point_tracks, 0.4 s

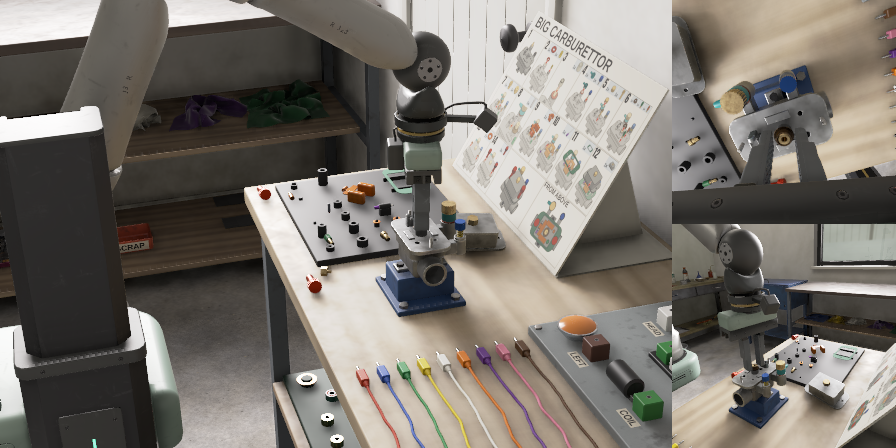R 117 -10 1546, 3 90 44, 1 44 -90, 21. Camera 1649, -3 -90 -44
0: (419.9, 134.7, 1.492)
1: (418.7, 209.2, 1.564)
2: (420.9, 222.1, 1.527)

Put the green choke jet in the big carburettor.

0: (418.8, 125.1, 1.488)
1: (418.2, 200.2, 1.560)
2: (419.3, 213.0, 1.523)
